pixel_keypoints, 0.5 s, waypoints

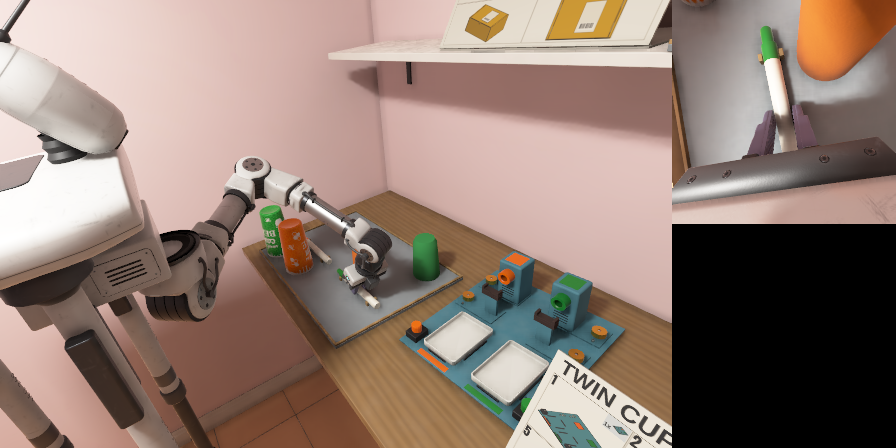R 67 179 1084, -11 57 81, 86 -35 37, 24. Base. Camera 1508, -15 -87 -48

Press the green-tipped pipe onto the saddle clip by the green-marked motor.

R529551485519585491525581483 B500501500
